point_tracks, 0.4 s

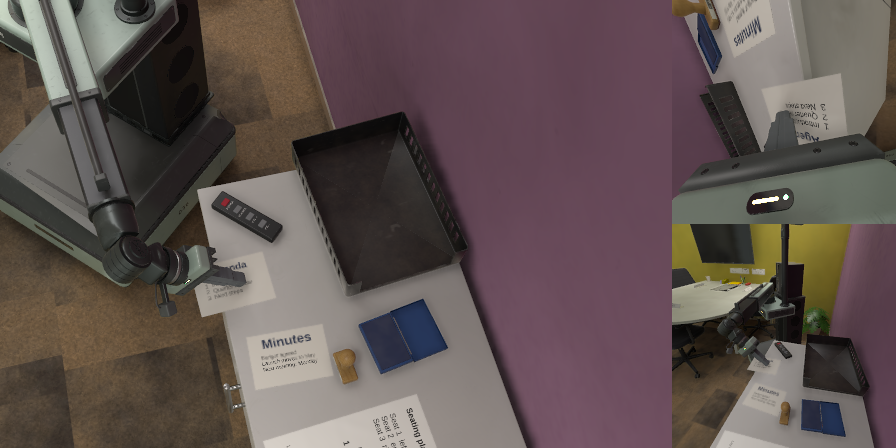R -191 107 1703, 67 18 72, -70 47 53, 0. Camera 1579, 6 -47 -88
0: (188.1, 269.6, 1.616)
1: (240.1, 275.9, 1.697)
2: (233.5, 280.4, 1.708)

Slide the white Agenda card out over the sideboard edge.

0: (177.1, 270.4, 1.602)
1: (236.1, 271.1, 1.670)
2: (226.2, 279.4, 1.691)
